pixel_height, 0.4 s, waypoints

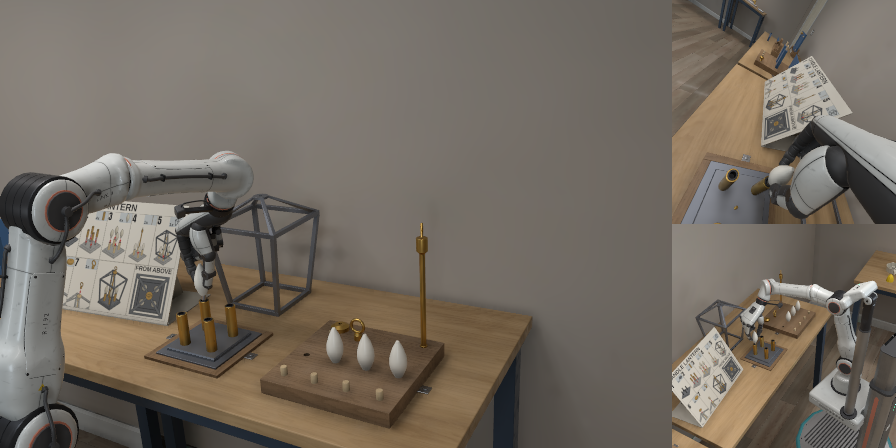R -342 561 1381, -1 100 0, -66 0 75, 15, tips 21 40 176, 22 90 178, 9 63 89, -14 60 80, -31 60 72. Base. Camera 680, -2 31 95, 100 6 0

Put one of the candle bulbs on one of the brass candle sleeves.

R200279112500501500486t501512497i501489497m500500501r500500500l501500500 B500500500
